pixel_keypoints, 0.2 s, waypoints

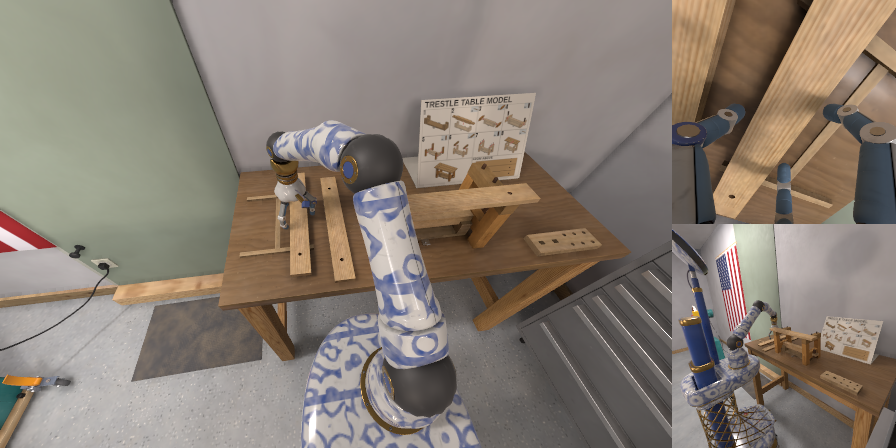R -137 -36 814, 0 63 78, -99 10 -8, 98, tips 0 -57 147, 49 29 146, -49 28 147. Base. Camera 642, 0 -63 -77

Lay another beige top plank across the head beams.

R453444507478482506439487506t500500500i500500500m500500500 B500500500
